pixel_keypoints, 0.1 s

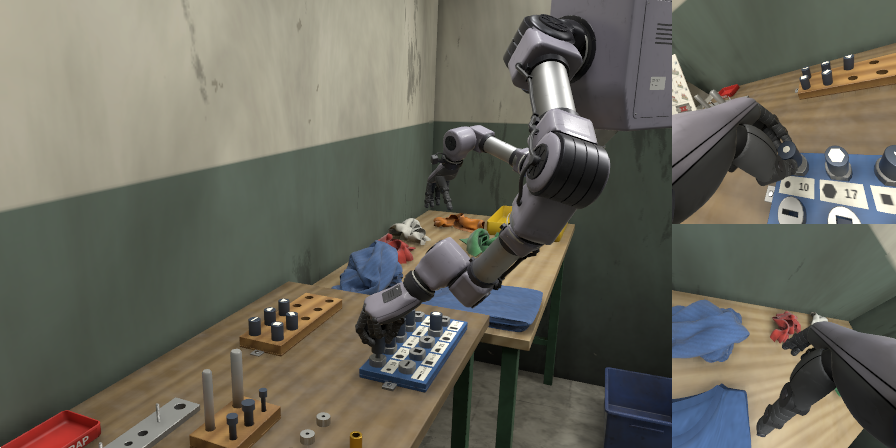R 322 -59 1825, 8 99 14, -37 -10 92, 96, tips 15 -12 123, 26 105 124, 5 106 125, -16 106 122, -40 102 103. L 87 230 1184, -7 89 46, 100 5 6, 20, tips 15 -29 124, 22 -65 125, 5 -62 125, -12 -43 56, -28 -40 51. Base. Camera 585, 0 -97 -24

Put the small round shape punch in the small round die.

R599413500 L548603503547676502535675503t501495499i500503499m500502499r500500500l500500500 B500500500
